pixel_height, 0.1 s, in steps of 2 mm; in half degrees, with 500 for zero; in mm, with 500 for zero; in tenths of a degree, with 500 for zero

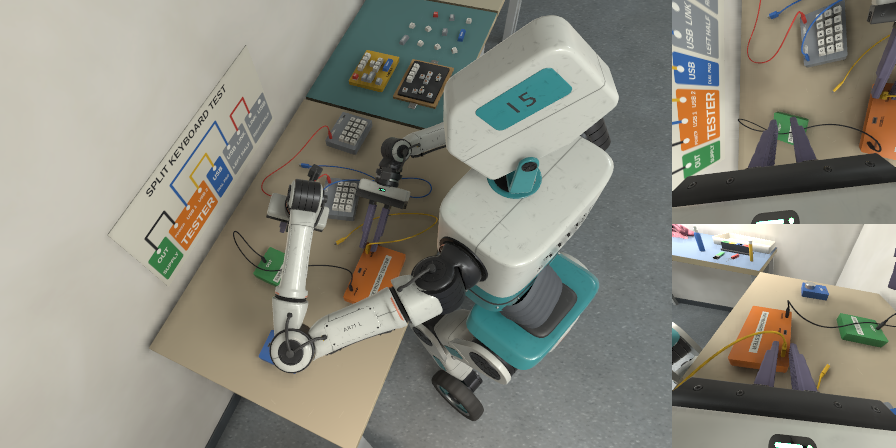R -80 1169 582, -34 53 -77, -92 -1 40, 20. L -264 1047 581, -34 91 23, 91 38 -16, 24. Base. Camera 2017, -12 87 48, 99 14 0

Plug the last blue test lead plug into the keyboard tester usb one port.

R369233435501503498500 B500500500
